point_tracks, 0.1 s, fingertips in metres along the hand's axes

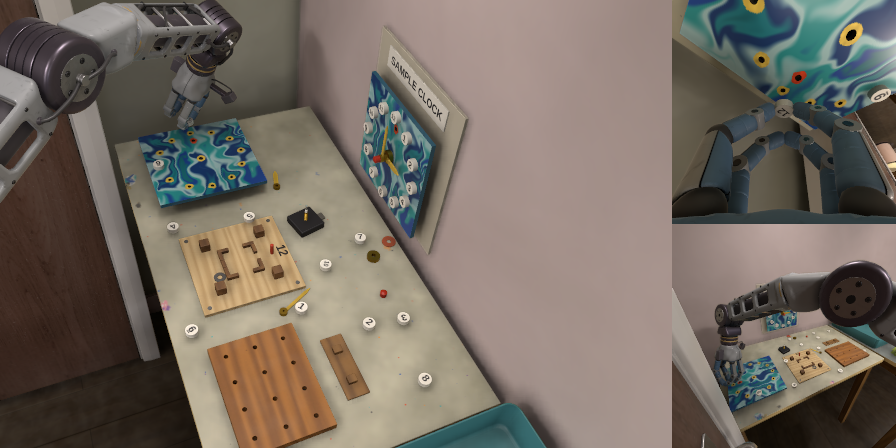R -333 -236 1337, -43 51 74, -33 67 -66, 17, tips 18 -16 146, 18 17 146, -18 6 143, -18 -6 143. Base. Camera 1723, 7 -68 -73
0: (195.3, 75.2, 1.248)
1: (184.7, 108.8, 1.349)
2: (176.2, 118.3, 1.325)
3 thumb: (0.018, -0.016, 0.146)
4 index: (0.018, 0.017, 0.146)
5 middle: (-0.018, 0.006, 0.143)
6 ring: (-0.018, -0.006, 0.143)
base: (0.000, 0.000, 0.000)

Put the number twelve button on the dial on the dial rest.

0: (196.0, 76.6, 1.250)
1: (183.5, 112.0, 1.346)
2: (178.8, 117.8, 1.332)
3 thumb: (0.018, -0.005, 0.142)
4 index: (0.018, 0.001, 0.140)
5 middle: (-0.018, -0.001, 0.140)
6 ring: (-0.018, 0.001, 0.140)
